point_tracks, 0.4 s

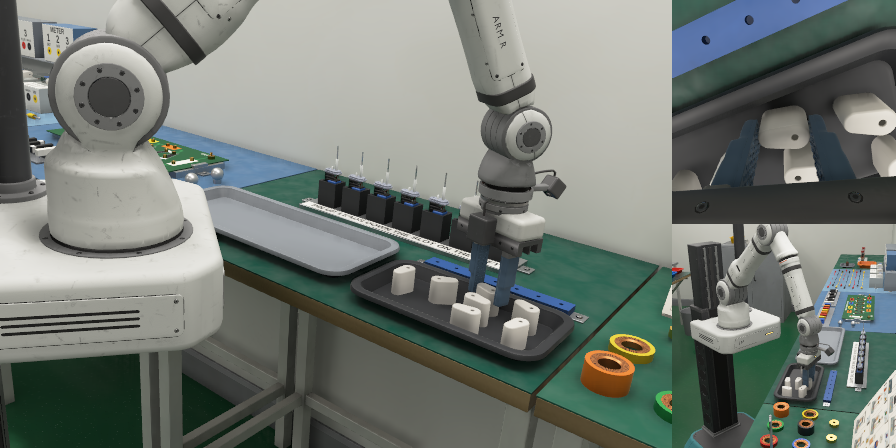R 212 91 913, -8 94 33, 55 32 -77, 38. Base. Camera 1212, 7 -94 -33
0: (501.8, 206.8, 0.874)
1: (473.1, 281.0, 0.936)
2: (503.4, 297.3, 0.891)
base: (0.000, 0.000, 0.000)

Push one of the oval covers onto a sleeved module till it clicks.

0: (508.3, 166.5, 0.868)
1: (480.4, 244.5, 0.927)
2: (508.5, 257.6, 0.888)
